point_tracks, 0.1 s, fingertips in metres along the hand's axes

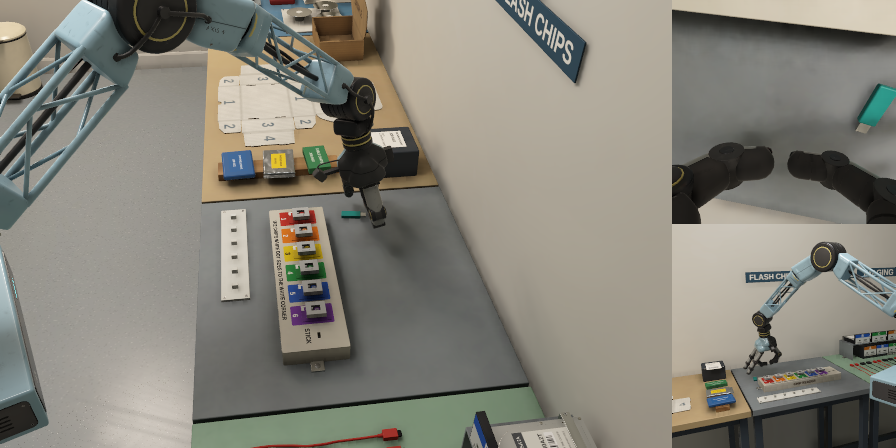R 82 -15 1366, 21 81 54, -19 -51 84, 10, tips 0 -20 155, 30 119 162, 0 13 155, -30 119 162. Camera 899, 1 -78 -62
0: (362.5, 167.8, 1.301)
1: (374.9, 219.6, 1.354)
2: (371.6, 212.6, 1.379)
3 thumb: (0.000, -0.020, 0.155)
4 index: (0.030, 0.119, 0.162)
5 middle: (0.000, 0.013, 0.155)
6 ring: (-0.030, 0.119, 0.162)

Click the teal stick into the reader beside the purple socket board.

0: (350.3, 159.0, 1.327)
1: (360.5, 210.3, 1.383)
2: (358.3, 199.5, 1.416)
3 thumb: (0.000, -0.024, 0.158)
4 index: (0.030, 0.125, 0.157)
5 middle: (0.000, 0.021, 0.160)
6 ring: (-0.030, 0.124, 0.157)
